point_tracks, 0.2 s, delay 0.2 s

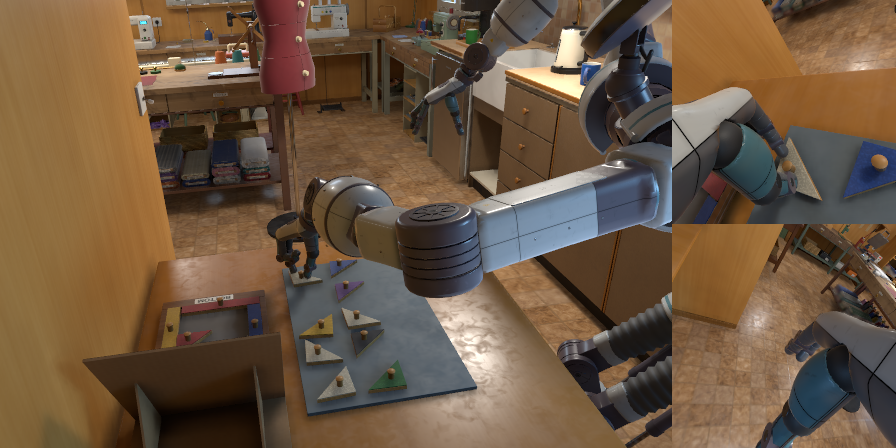R 328 -303 1767, 4 90 44, -97 -7 24, 119, tips 21 -14 152, 30 130 154, 6 130 155. L -90 112 1366, 5 90 44, 82 21 -53, 11, tips 21 -36 153, 23 -81 155, 9 -54 92. Base. Camera 738, -4 -90 -44
0: (438.4, 91.4, 1.714)
1: (458.8, 129.5, 1.750)
2: (415.1, 128.0, 1.783)
3: (0.021, -0.014, 0.152)
4: (0.030, 0.130, 0.154)
5: (0.006, 0.130, 0.155)
10: (294.5, 225.0, 1.313)
11: (303.7, 269.7, 1.357)
12: (293.8, 266.5, 1.374)
13: (0.021, -0.036, 0.153)
14: (0.023, -0.081, 0.155)
15: (0.009, -0.054, 0.092)
base: (0.000, 0.000, 0.000)

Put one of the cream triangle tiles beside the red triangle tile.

10: (294.5, 225.0, 1.313)
11: (302.0, 269.2, 1.360)
12: (295.5, 267.1, 1.371)
13: (0.021, -0.043, 0.153)
14: (0.025, -0.071, 0.155)
